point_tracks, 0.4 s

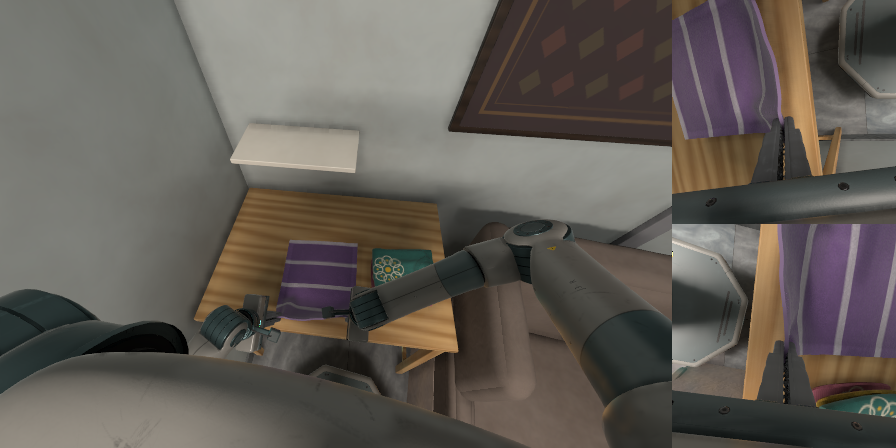R 42 285 780, -12 40 91, 12 -90 41, 3. L -181 279 773, 18 25 95, -11 97 -24, 3. Base. Head 14 54. Camera 870, 0 -58 -81
0: (356.3, 313.5, 0.671)
1: (348.4, 320.6, 0.776)
2: (349.2, 312.7, 0.785)
10: (256.1, 319.7, 0.659)
11: (274.4, 319.7, 0.770)
12: (275.7, 311.5, 0.776)
base: (0.000, 0.000, 0.000)
head: (0.249, 0.948)

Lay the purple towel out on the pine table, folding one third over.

0: (356.9, 298.8, 0.673)
1: (348.6, 310.5, 0.773)
2: (349.3, 303.7, 0.783)
10: (259.0, 297.7, 0.667)
11: (275.1, 308.3, 0.769)
12: (276.9, 299.6, 0.779)
head: (0.251, 0.948)
